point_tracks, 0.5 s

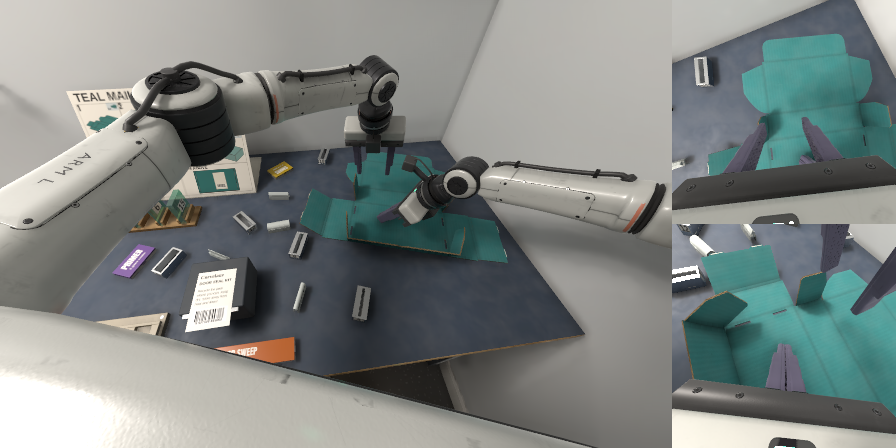R 134 -20 634, -39 25 89, 64 -62 45, 0. L 105 -155 629, 14 36 92, 98 8 -18, 66. Base. Head 12 52. Camera 506, 0 -62 -79
0: (411.8, 202.0, 0.528)
1: (380.4, 218.1, 0.630)
2: (384.3, 213.8, 0.639)
10: (373.3, 137.4, 0.518)
11: (388.1, 168.5, 0.621)
12: (357.2, 167.4, 0.637)
base: (0.000, 0.000, 0.000)
head: (0.209, 0.909)

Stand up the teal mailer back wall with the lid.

0: (409.9, 207.7, 0.540)
1: (379.4, 224.3, 0.640)
2: (384.1, 219.1, 0.651)
10: (351.0, 142.8, 0.538)
11: (366.7, 171.6, 0.642)
12: (342.9, 171.0, 0.655)
head: (0.207, 0.907)
